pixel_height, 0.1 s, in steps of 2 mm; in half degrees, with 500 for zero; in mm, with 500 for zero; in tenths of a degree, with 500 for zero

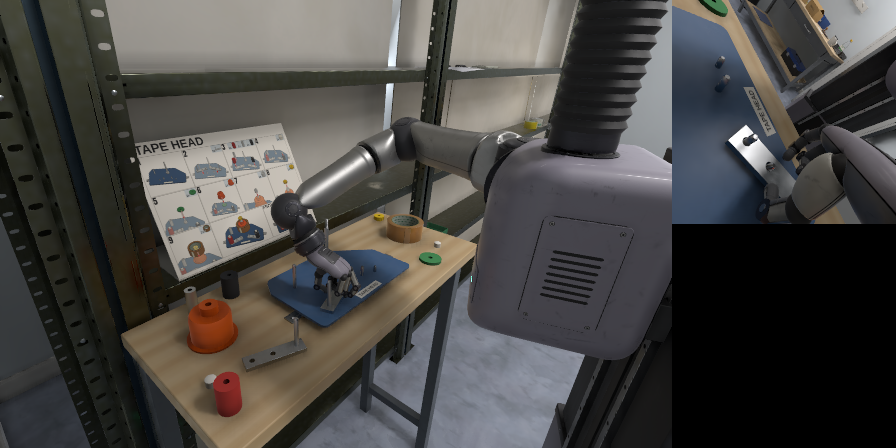R 9 445 622, -1 100 0, 93 1 -37, 20, tips 14 16 92, 14 60 92, 6 38 53, -9 36 47. Base. Camera 1370, 1 41 91, 100 -2 0

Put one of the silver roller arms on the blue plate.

R332278486500505499504t499497498i499506499m500498506r500498505 B500500500
